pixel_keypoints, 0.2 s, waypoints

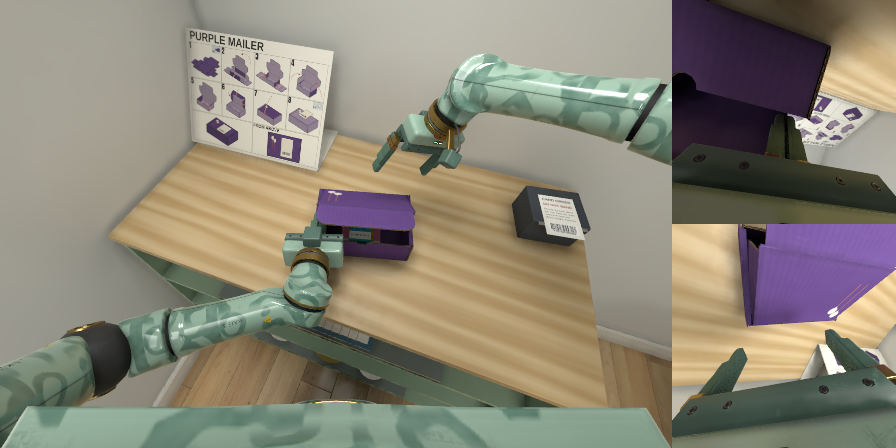R 140 -120 611, -34 43 84, -92 1 -38, 110. L -35 -10 630, 8 -63 77, -100 -2 8, 2. Base. Head 0 55. Camera 1399, 0 -57 -82

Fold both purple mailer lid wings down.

R588356533571418532524411497 L476550500479491501486492502 B500500500 E501500
